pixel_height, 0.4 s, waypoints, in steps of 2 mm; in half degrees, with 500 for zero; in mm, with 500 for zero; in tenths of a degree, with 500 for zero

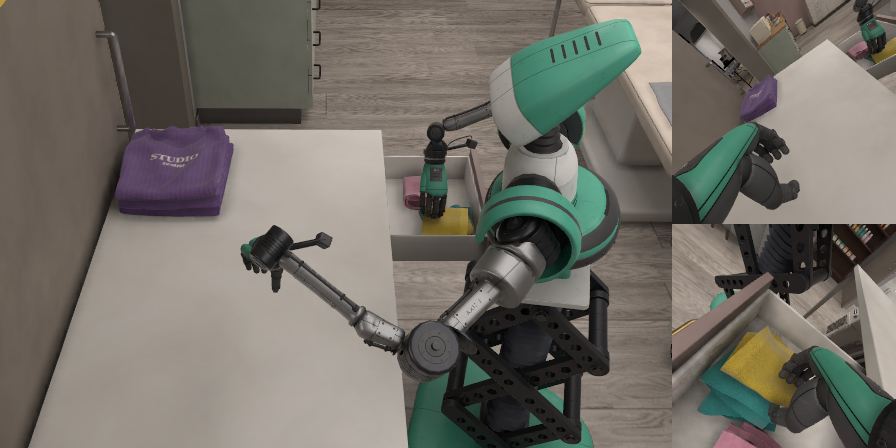R 301 1409 1648, 0 99 15, -1 15 -99, 40, tips 15 19 124, 21 74 126, 4 74 126, -12 75 122, -27 77 109. L -122 1113 1076, -1 100 4, 27 4 -96, 40, tips 15 -19 124, 21 -74 125, 4 -75 125, -12 -75 121, -27 -76 110. Base. Camera 2139, 1 67 74, 100 -1 0

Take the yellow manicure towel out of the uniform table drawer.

R435208360500500500499t500500500i500500500m500500500r500500500l500499501 L271276513500500500501t500500500m500500500l500500500 B500500500
